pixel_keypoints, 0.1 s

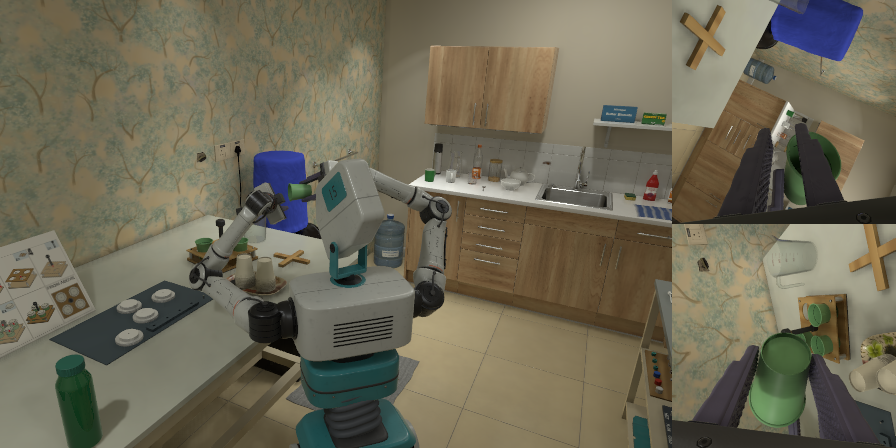R -112 -117 1733, -68 21 70, 14 98 -16, 52. L -188 -69 1689, 17 -3 99, -44 -90 5, 24. Base. Camera 1920, 2 -94 -34

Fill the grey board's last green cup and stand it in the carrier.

R490437500467438500469462501 L442464511448457510454474510 B500500500
